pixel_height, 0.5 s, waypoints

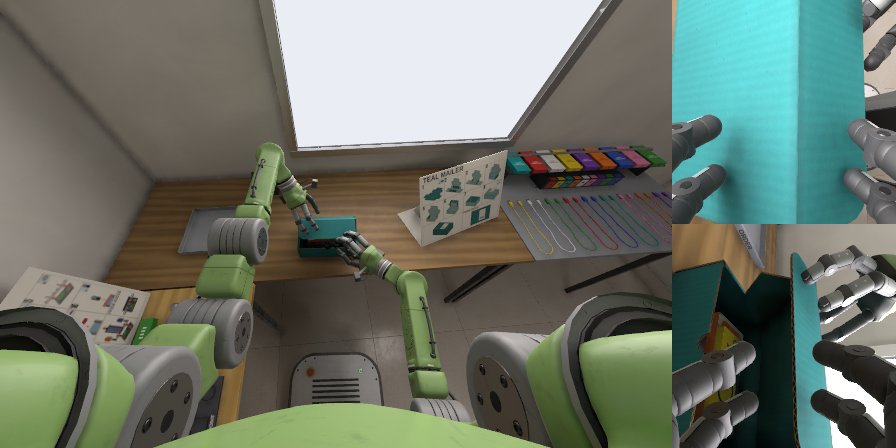R 24 666 386, -74 18 65, -2 -97 24, 36, tips 19 -25 146, 18 26 146, -18 26 147, -18 -26 146. L -87 652 474, 43 86 -27, 3 -31 -95, 80, tips 18 48 147, 18 -48 147, -18 -48 147, -18 50 146. Base. Camera 831, 0 82 57, 100 0 0

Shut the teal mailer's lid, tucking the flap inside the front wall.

R362236149498442467501t500500500i500500500m500500500r500500500 L311219178501500500501t500500500i500500500m500501500r500494500 B500500500
